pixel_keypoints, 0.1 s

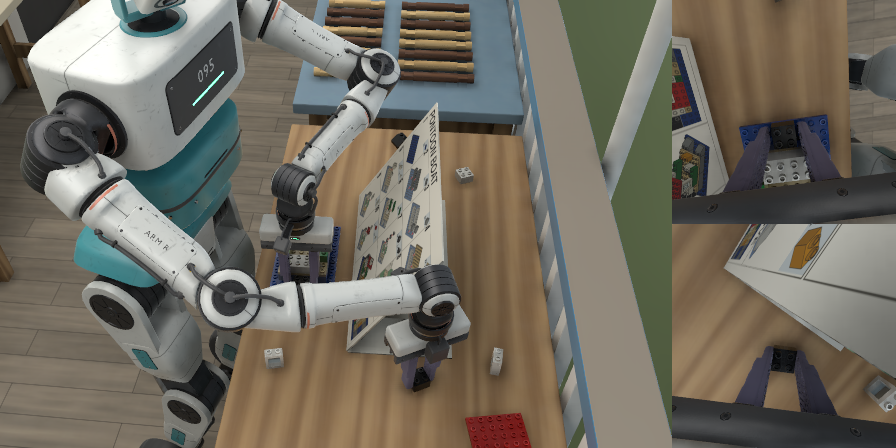R 144 267 1210, -1 65 76, 93 -28 25, 30. L -69 116 1355, 1 70 71, -100 -5 7, 40. Base. Camera 1067, -1 -70 -71

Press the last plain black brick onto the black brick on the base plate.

R588669498576726501585721495 L461520496447581496480584496 B500500500
